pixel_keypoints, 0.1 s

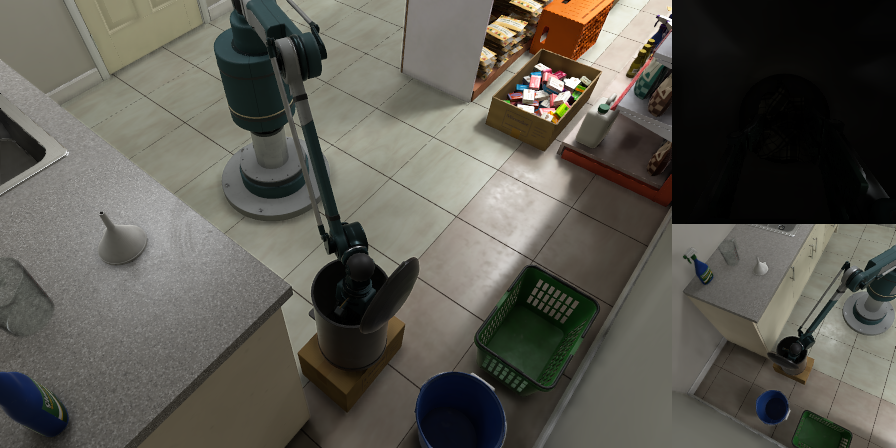R 47 341 1614, -8 71 70, -79 -48 39, 70. Camera 1837, -3 -61 -79

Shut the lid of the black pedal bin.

R517618500
